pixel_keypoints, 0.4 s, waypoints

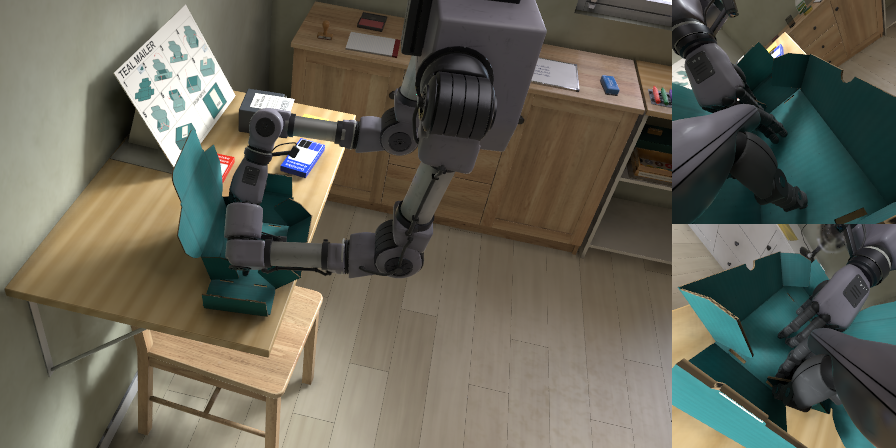R -212 -30 1707, -29 56 78, -11 79 -61, 0, tips 16 38 124, 21 52 124, 5 51 124, -12 43 56, -28 40 51. L -200 73 1620, -17 74 65, -2 66 -75, 79, tips 14 -1 125, 25 -95 125, 5 -94 125, -11 -41 64, -27 -38 58. Base. Camera 2133, 10 -75 -66

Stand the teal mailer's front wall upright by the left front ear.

R422437502412475503411489500t500511496i500497498m500496498r500500500l500499501 L423476472414556480419512474t500496500i499506500m500506500r500500502l500500501 B500500500
